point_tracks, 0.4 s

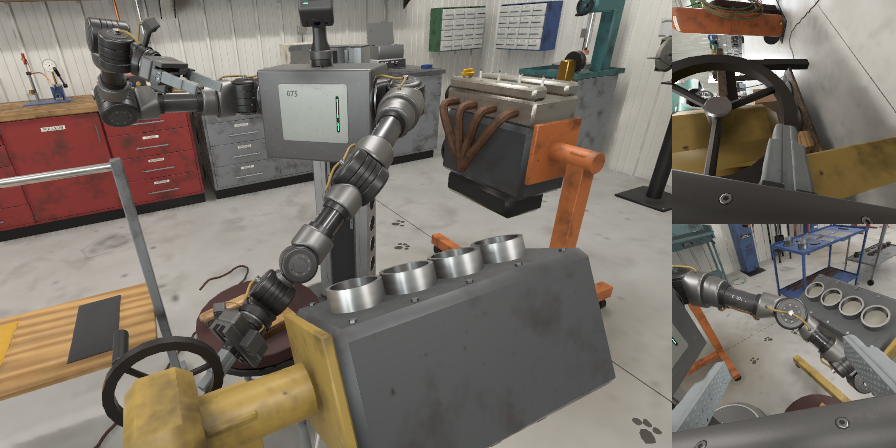R -287 -300 888, 93 38 -1, -15 35 -92, 110. L -224 279 707, -46 67 -59, 38 75 55, 0. Camera 1319, -4 -89 -44
0: (153.3, 65.4, 0.889)
1: (216.4, 84.9, 0.948)
2: (189.5, 87.3, 0.828)
10: (246.9, 326.8, 0.777)
11: (209.5, 386.1, 0.712)
12: (203.1, 380.0, 0.701)

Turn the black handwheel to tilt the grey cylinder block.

0: (153.2, 65.4, 0.889)
1: (216.2, 84.9, 0.949)
2: (189.4, 87.3, 0.829)
10: (250.2, 331.3, 0.759)
11: (211.7, 392.3, 0.694)
12: (205.2, 386.2, 0.684)
